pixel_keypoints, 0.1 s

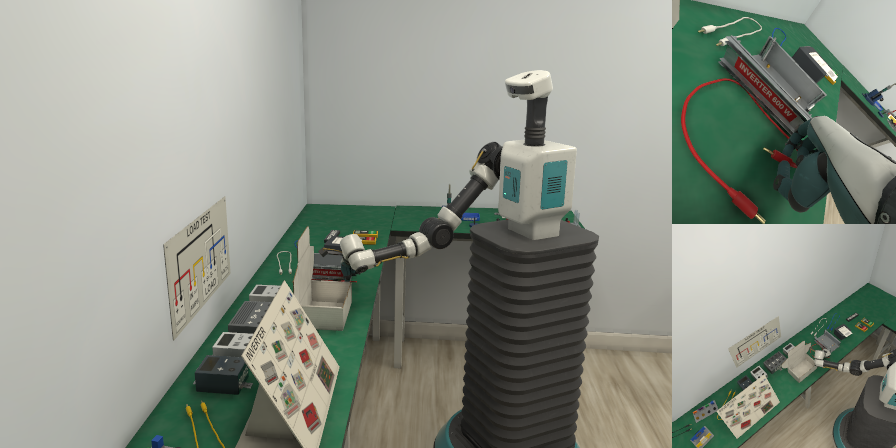R 41 226 2314, 1 94 34, -2 -34 94, 0, tips 18 38 105, 19 58 107, 6 44 63, -10 43 56, -22 41 51. Base. Camera 920, -1 -96 -30

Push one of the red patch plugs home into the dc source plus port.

R510546500510592500510589500t501513492i502488493m500500500r500500500l500500500 B500500500
